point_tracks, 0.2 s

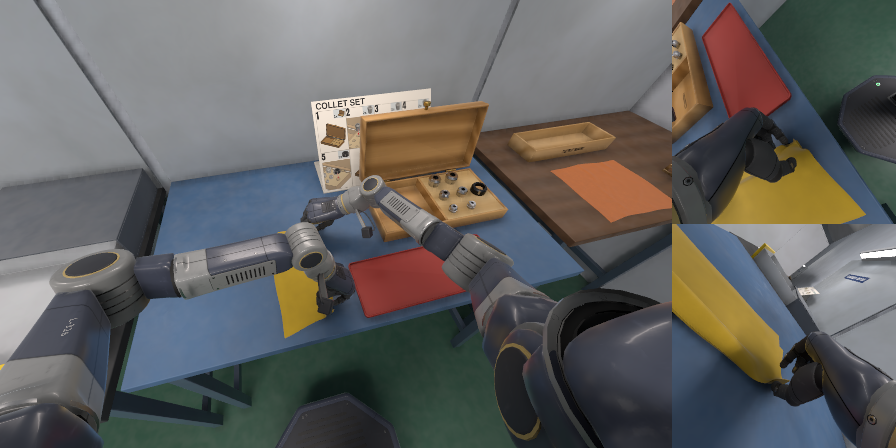R -77 14 796, -40 42 81, -90 -3 -42, 13, tips 15 27 124, 16 67 125, 6 44 74, -10 40 66, -21 39 59. L -17 195 643, -33 67 66, -91 -3 -42, 13, tips 15 -27 124, 15 -67 126, 7 -44 72, -10 -40 66, -22 -39 59. Base. Head -14 50. Camera 644, 0 -64 -77
0: (324.0, 209.2, 0.699)
1: (314.9, 227.5, 0.803)
2: (304.9, 227.3, 0.789)
3: (0.015, 0.027, 0.124)
4: (0.016, 0.067, 0.125)
5: (0.006, 0.044, 0.074)
6: (-0.010, 0.040, 0.066)
7: (-0.021, 0.039, 0.059)
10: (345.2, 275.2, 0.563)
11: (321.8, 301.9, 0.636)
12: (334.1, 300.6, 0.650)
13: (0.015, -0.027, 0.124)
14: (0.015, -0.067, 0.126)
15: (0.007, -0.044, 0.072)
16: (-0.010, -0.040, 0.066)
17: (-0.022, -0.039, 0.059)
base: (0.000, 0.000, 0.000)
head: (-0.241, 0.869)

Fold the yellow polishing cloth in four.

3: (0.015, 0.028, 0.124)
4: (0.015, 0.067, 0.125)
7: (-0.021, 0.039, 0.060)
10: (345.2, 275.2, 0.564)
11: (322.0, 301.8, 0.636)
12: (334.0, 300.6, 0.650)
15: (0.007, -0.044, 0.075)
head: (-0.239, 0.869)
